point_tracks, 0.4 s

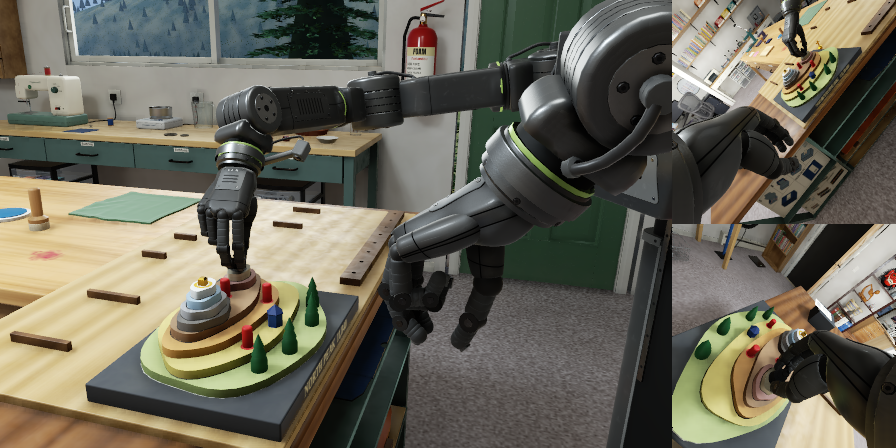R -127 44 720, -2 96 28, -16 28 -95, 13, tips 12 27 104, 20 52 105, 5 51 105, -8 35 51, -18 33 47. L 73 73 384, -1 96 30, 86 16 -49, 15, tips 13 -25 105, 20 -54 105, 6 -53 106, -8 -34 56, -18 -33 50. Base. Camera 366, 1 -96 -30
0: (234.7, 166.2, 0.686)
1: (241.9, 252.8, 0.735)
2: (233.7, 261.1, 0.704)
3: (0.012, 0.027, 0.104)
4: (0.020, 0.052, 0.105)
5: (0.005, 0.051, 0.105)
6: (-0.008, 0.035, 0.051)
7: (-0.018, 0.033, 0.047)
10: (451.9, 157.2, 0.349)
11: (464.3, 333.7, 0.376)
12: (416.2, 321.1, 0.393)
13: (0.013, -0.025, 0.105)
14: (0.020, -0.054, 0.105)
15: (0.006, -0.053, 0.106)
16: (-0.008, -0.034, 0.056)
17: (-0.018, -0.033, 0.050)
base: (0.000, 0.000, 0.000)

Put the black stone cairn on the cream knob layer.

0: (234.2, 168.8, 0.687)
1: (241.8, 254.6, 0.738)
2: (232.7, 263.9, 0.704)
3: (0.012, 0.025, 0.104)
4: (0.020, 0.054, 0.105)
5: (0.005, 0.053, 0.105)
10: (451.6, 157.2, 0.349)
11: (463.9, 333.7, 0.376)
12: (416.0, 321.2, 0.393)
14: (0.019, -0.053, 0.105)
17: (-0.018, -0.033, 0.049)
